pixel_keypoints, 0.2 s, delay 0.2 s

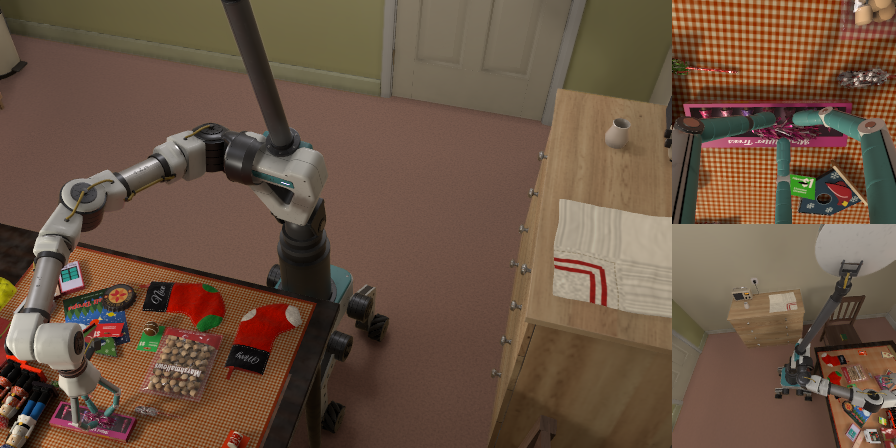R -541 436 1594, 1 69 72, 73 49 -48, 23, tips 0 -17 198, 15 9 198, -17 9 198. Base. Camera 2228, -1 -69 -72

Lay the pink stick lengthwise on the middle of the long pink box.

R249744501260779498267791503t500502500i498500500m504498499
